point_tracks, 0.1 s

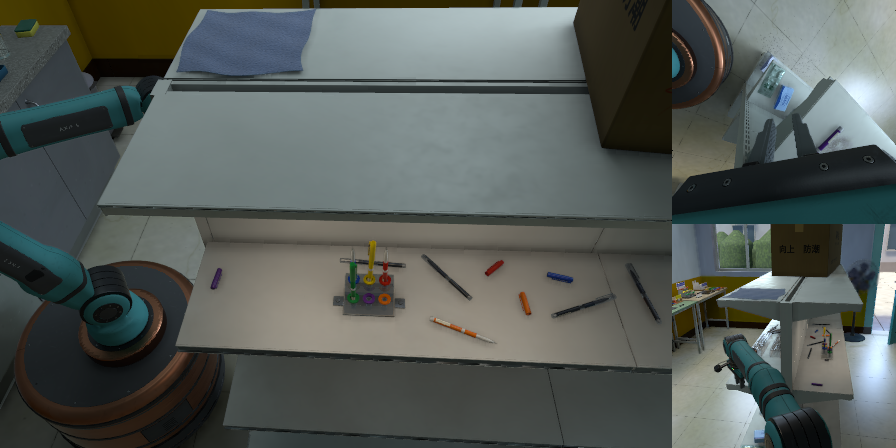R -342 -159 1346, 32 58 75, 64 -71 28, 24. Base. Camera 923, -4 -67 -74
0: (180.2, 129.7, 1.257)
1: (199.1, 168.2, 1.340)
2: (211.1, 156.9, 1.352)
base: (0.000, 0.000, 0.000)

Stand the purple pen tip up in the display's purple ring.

0: (205.8, 128.9, 1.251)
1: (218.3, 164.9, 1.345)
2: (233.2, 157.1, 1.348)
